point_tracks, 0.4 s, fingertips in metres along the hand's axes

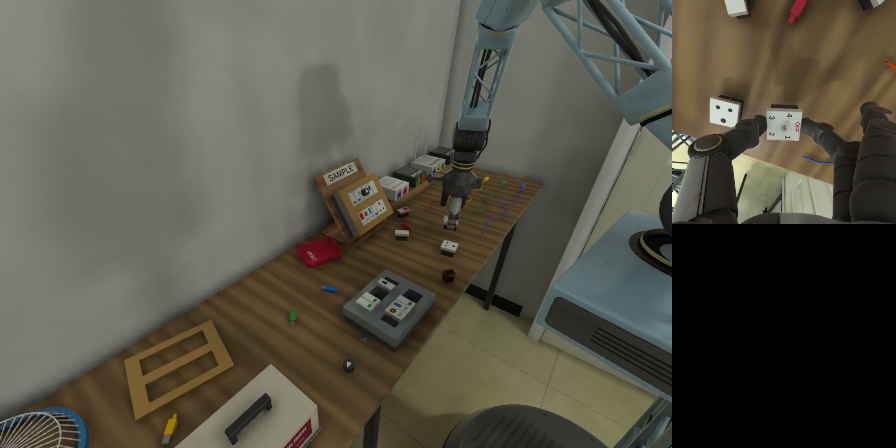R 385 -18 1079, 1 85 53, 31 -51 80, 40, tips 0 -33 175, 30 106 171, 0 30 178, -30 108 170. Camera 1431, -2 -85 -53
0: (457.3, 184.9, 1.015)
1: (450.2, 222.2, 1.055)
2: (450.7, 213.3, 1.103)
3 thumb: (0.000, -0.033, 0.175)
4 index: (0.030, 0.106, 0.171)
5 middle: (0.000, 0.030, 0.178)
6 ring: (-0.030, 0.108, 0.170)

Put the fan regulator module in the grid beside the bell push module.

0: (446.8, 181.2, 0.934)
1: (442.4, 220.8, 0.978)
2: (438.6, 213.3, 1.016)
3 thumb: (0.000, -0.027, 0.174)
4 index: (0.030, 0.101, 0.173)
5 middle: (0.000, 0.021, 0.176)
6 ring: (-0.030, 0.103, 0.173)
